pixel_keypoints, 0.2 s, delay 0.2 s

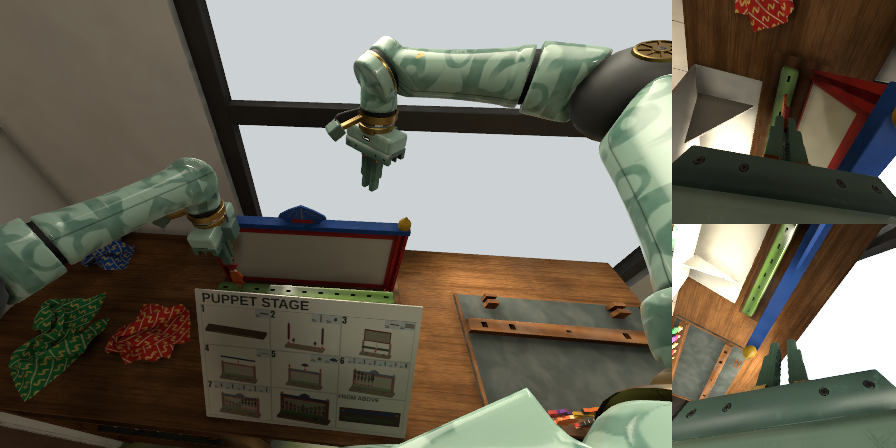R 73 -88 552, 0 72 70, -65 -53 55, 11. L -247 76 594, 0 72 69, 7 -69 72, 4. Base. Camera 689, 0 -72 -69

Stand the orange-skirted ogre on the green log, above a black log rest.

R539355500 L376497514395548508392556516 B500500500
